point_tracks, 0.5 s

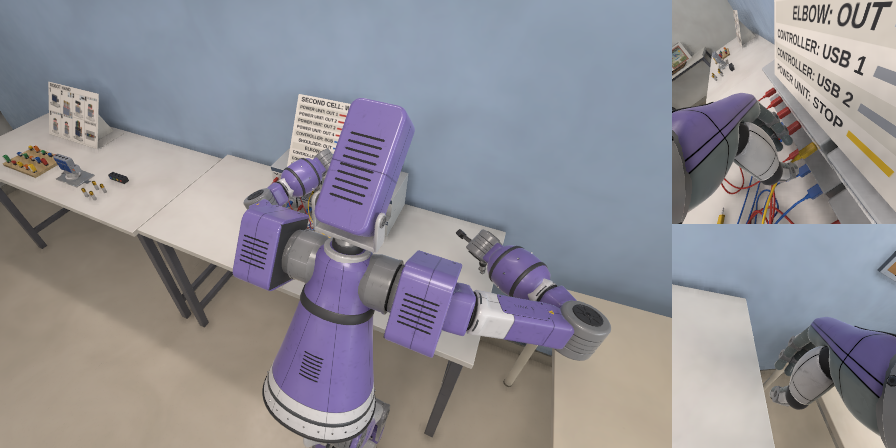R 475 138 1199, 0 65 76, 88 -37 31, 23, tips 15 28 124, 24 66 126, 7 66 125, -10 41 66. L -99 -142 1544, 8 65 76, 84 37 -40, 25, tips 15 -27 125, 23 -67 126, 6 -67 125, -10 -40 66. Base. Camera 1113, -3 -72 -69
0: (499.2, 243.6, 1.108)
1: (481.6, 269.7, 1.192)
2: (491.9, 264.2, 1.205)
3: (0.015, 0.028, 0.124)
4: (0.024, 0.066, 0.126)
5: (0.007, 0.066, 0.125)
6: (-0.010, 0.041, 0.066)
10: (306.4, 165.1, 1.454)
11: (315.0, 189.6, 1.535)
12: (305.8, 185.9, 1.553)
13: (0.015, -0.027, 0.125)
14: (0.023, -0.067, 0.126)
15: (0.006, -0.067, 0.125)
16: (-0.010, -0.040, 0.066)
base: (0.000, 0.000, 0.000)

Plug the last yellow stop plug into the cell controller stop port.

0: (494.6, 256.8, 1.111)
1: (477.2, 281.9, 1.196)
2: (487.0, 275.8, 1.210)
4: (0.024, 0.065, 0.125)
5: (0.007, 0.065, 0.125)
10: (305.8, 167.8, 1.370)
11: (314.4, 195.1, 1.446)
12: (307.5, 189.2, 1.472)
13: (0.015, -0.026, 0.125)
